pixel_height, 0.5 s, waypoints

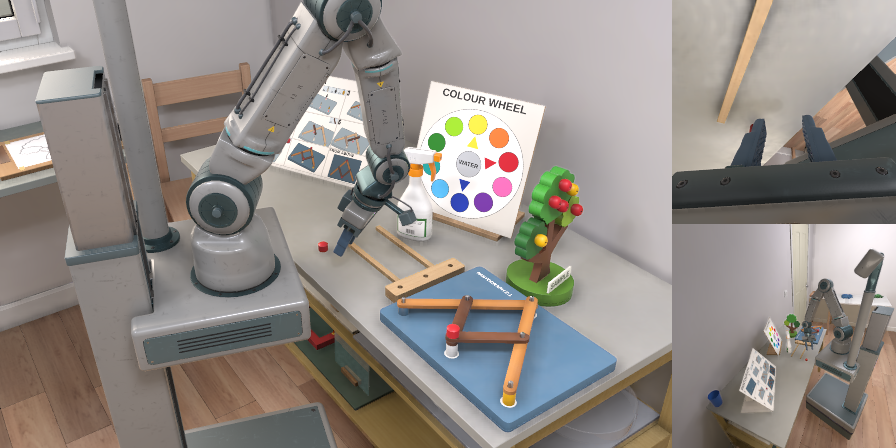R -12 786 1222, -38 91 17, -41 -1 -91, 40. Camera 852, -2 52 86, 100 4 0

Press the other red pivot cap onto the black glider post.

R323231047506512508500
